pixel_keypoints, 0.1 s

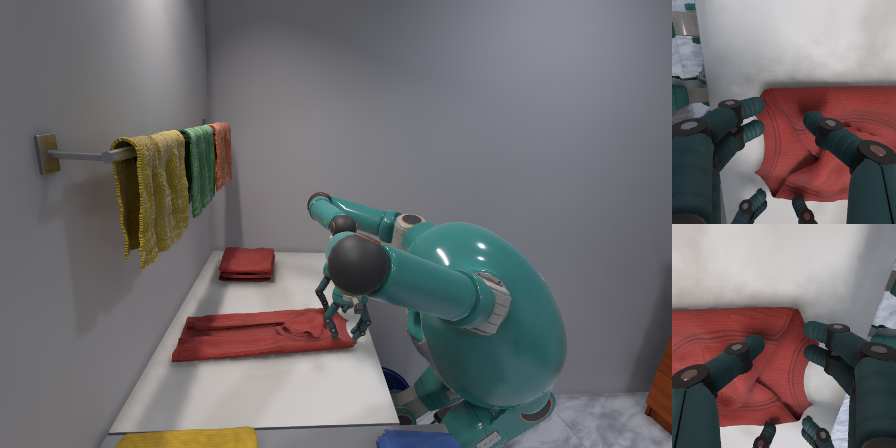R -2 237 1073, -10 97 23, 98 5 21, 34, tips 0 -26 145, 12 25 146, -12 25 146. L 24 276 944, -11 94 34, -98 -4 -20, 34, tips 0 26 146, 12 -25 147, -12 -25 147. Base. Camera 1356, 6 -96 -29

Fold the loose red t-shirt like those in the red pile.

R501568502487626501508626503t500500500i500500500m500500500 L514604503496666502519665504t500500500i500500500m500500500 B500500500
